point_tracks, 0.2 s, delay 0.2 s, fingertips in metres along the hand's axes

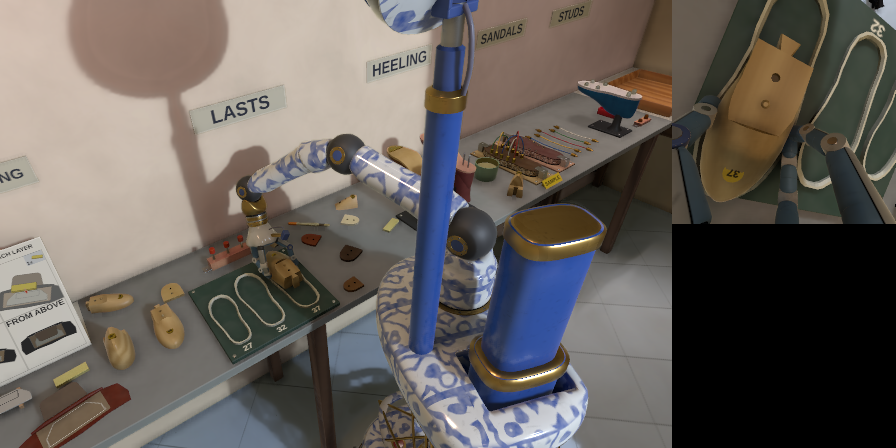R -192 140 1325, 19 94 27, -86 29 -41, 52, tips 0 -81 142, 9 8 146, -2 9 145. Base. Camera 922, -5 -80 -59
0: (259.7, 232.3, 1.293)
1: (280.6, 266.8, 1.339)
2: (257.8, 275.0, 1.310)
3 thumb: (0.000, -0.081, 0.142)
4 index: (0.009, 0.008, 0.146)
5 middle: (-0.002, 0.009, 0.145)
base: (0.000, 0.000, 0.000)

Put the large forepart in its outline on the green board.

0: (259.6, 232.9, 1.293)
1: (282.8, 266.5, 1.343)
2: (255.8, 276.4, 1.308)
3 thumb: (0.000, -0.086, 0.142)
4 index: (0.016, 0.013, 0.145)
5 middle: (-0.010, 0.013, 0.144)
